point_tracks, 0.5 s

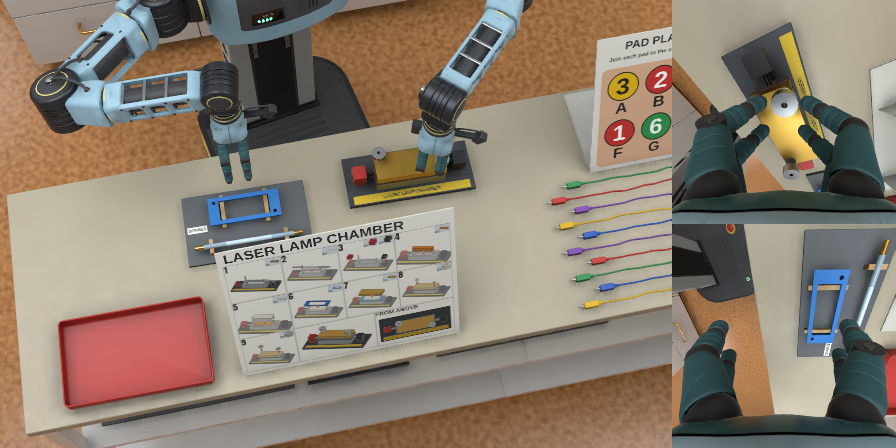R -197 -151 1898, 1 39 92, 16 91 -39, 112, tips 19 -66 131, 19 66 131, -19 66 131, -19 -66 131. L 191 -132 1929, 1 38 92, -22 90 -37, 34, tips 19 25 131, 19 -25 131, -19 -25 131, -19 25 131. Base. Camera 2625, -1 -39 -92
0: (225.7, 114.2, 1.788)
1: (228.9, 115.4, 1.924)
2: (237.3, 175.0, 1.872)
3: (0.019, -0.066, 0.131)
4: (0.019, 0.066, 0.131)
5: (-0.019, 0.066, 0.131)
6: (-0.019, -0.066, 0.131)
10: (437.4, 126.7, 1.819)
11: (429.7, 167.7, 1.919)
12: (434.7, 143.6, 1.939)
13: (0.019, 0.025, 0.131)
14: (0.019, -0.025, 0.131)
15: (-0.019, -0.025, 0.131)
16: (-0.019, 0.025, 0.131)
base: (0.000, 0.000, 0.000)

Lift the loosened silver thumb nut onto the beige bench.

0: (225.8, 114.2, 1.788)
1: (228.9, 115.4, 1.924)
2: (237.3, 175.1, 1.872)
10: (444.7, 119.6, 1.824)
11: (426.0, 151.2, 1.933)
12: (452.6, 146.5, 1.936)
15: (-0.019, -0.024, 0.130)
16: (-0.019, 0.024, 0.130)
